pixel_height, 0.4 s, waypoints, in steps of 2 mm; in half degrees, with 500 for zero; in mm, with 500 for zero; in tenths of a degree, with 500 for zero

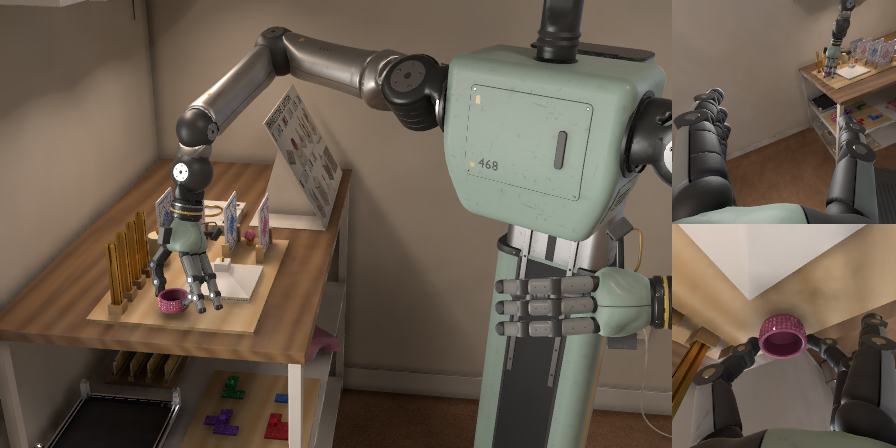R -290 667 1173, -15 95 -27, 84 -2 -54, 49, tips 0 -36 145, 23 89 140, 0 31 146, -23 89 140. L 225 418 738, -94 17 30, 35 35 87, 126, tips 0 76 145, 23 -74 147, 0 -74 147, -23 -74 147. Base. Camera 1536, 1 40 92, 100 -2 0

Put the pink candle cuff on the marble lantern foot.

R175252465501526499485t500522494i500495502m500469490r500495502 L516299559500500500500 B500501500
